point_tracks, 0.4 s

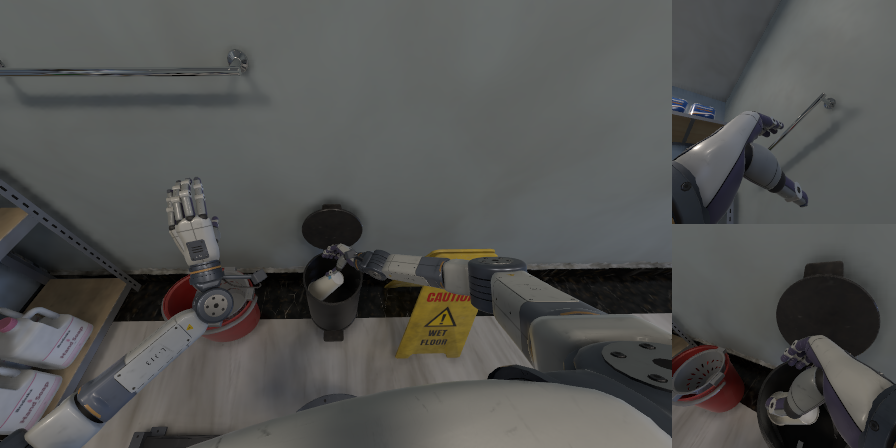R -30 145 894, -69 55 47, -16 -75 64, 62, tips 16 10 125, 21 85 126, 3 88 126, -13 89 122, -28 84 109. L -295 -47 559, -28 -73 62, 0 65 76, 96, tips 15 12 123, 21 -106 124, 4 -106 125, -13 -107 122, -28 -104 102. Base. Head -13 50. Camera 1273, 0 -64 -77
0: (350.7, 246.6, 0.838)
1: (328.2, 273.3, 0.868)
2: (325.0, 253.8, 0.920)
3: (0.016, 0.010, 0.125)
4: (0.021, 0.085, 0.126)
5: (0.003, 0.088, 0.126)
6: (-0.013, 0.089, 0.122)
7: (-0.028, 0.084, 0.109)
10: (201.1, 243.7, 0.484)
11: (213.8, 219.0, 0.603)
12: (193.1, 182.1, 0.515)
13: (0.015, 0.012, 0.123)
14: (0.021, -0.106, 0.124)
15: (0.004, -0.106, 0.125)
16: (-0.013, -0.107, 0.122)
17: (-0.028, -0.104, 0.102)
base: (0.000, 0.000, 0.000)
head: (-0.227, 0.871)

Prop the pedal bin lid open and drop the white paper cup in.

0: (361.5, 245.6, 0.745)
1: (336.9, 280.6, 0.764)
2: (330.8, 249.6, 0.838)
3: (0.015, -0.011, 0.124)
4: (0.021, 0.103, 0.125)
5: (0.004, 0.105, 0.126)
6: (-0.012, 0.106, 0.122)
7: (-0.028, 0.104, 0.103)
10: (201.2, 243.7, 0.484)
11: (213.8, 219.1, 0.603)
12: (193.1, 182.1, 0.515)
head: (-0.229, 0.870)
